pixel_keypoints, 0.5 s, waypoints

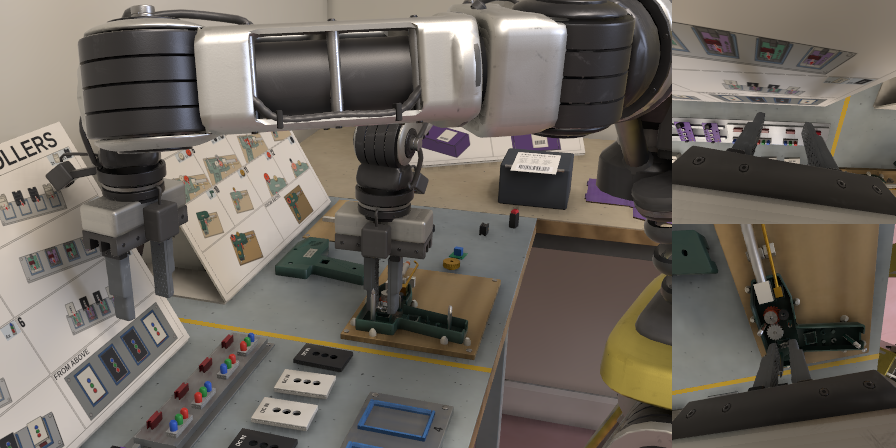R 59 97 1019, 1 93 36, 95 11 -30, 15. L -210 80 891, 1 93 36, 49 -32 81, 52. Base. Camera 495, -1 -93 -36

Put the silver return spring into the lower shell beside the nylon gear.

R547488502534618501556623503 L299452500 B500500500
